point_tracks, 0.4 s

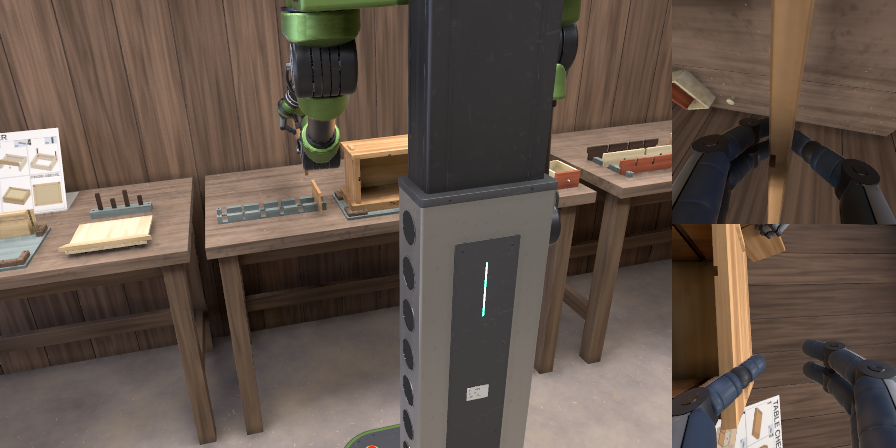R 272 -274 1619, -57 -43 70, -4 -84 -54, 33, tips 0 -25 145, 12 25 147, -12 24 147. L -131 -316 1790, 8 45 89, -97 24 -3, 5, tips 0 10 144, 12 -11 147, -12 -12 147. Base. Camera 1489, -5 -91 -41
0: (452.5, 146.0, 1.535)
1: (423.6, 141.1, 1.633)
2: (424.5, 125.0, 1.605)
3: (0.000, -0.025, 0.145)
4: (0.012, 0.025, 0.147)
5: (-0.012, 0.024, 0.147)
10: (290.5, 106.3, 1.683)
11: (292.6, 130.3, 1.789)
12: (299.7, 128.6, 1.790)
13: (0.000, 0.010, 0.144)
14: (0.012, -0.011, 0.147)
15: (-0.012, -0.012, 0.147)
base: (0.000, 0.000, 0.000)

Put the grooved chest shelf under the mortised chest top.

0: (476.1, 134.7, 1.597)
1: (440.0, 125.7, 1.663)
2: (443.6, 111.4, 1.626)
3: (0.000, -0.026, 0.145)
10: (310.9, 91.7, 1.708)
11: (319.3, 108.4, 1.823)
12: (324.6, 106.1, 1.819)
13: (0.000, -0.019, 0.127)
14: (0.012, 0.014, 0.133)
15: (-0.012, 0.012, 0.134)
